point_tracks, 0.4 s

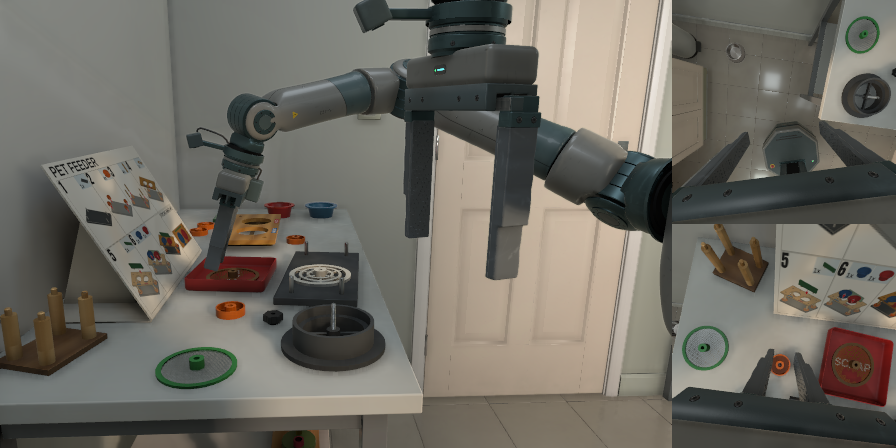R -215 62 889, -30 93 21, -4 -23 97, 37. L 109 17 461, -1 97 22, -34 -21 92, 128. Camera 366, 1 -97 -22
0: (231.5, 194.3, 0.865)
1: (210.9, 262.6, 0.862)
2: (217.2, 253.3, 0.917)
10: (461.3, 107.5, 0.434)
11: (414.1, 223.8, 0.529)
12: (505.2, 264.0, 0.393)

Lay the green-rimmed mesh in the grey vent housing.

0: (226.4, 207.8, 0.759)
1: (201.1, 286.1, 0.748)
2: (202.2, 274.2, 0.802)
10: (461.6, 107.5, 0.434)
11: (414.1, 223.7, 0.528)
12: (505.2, 264.2, 0.393)
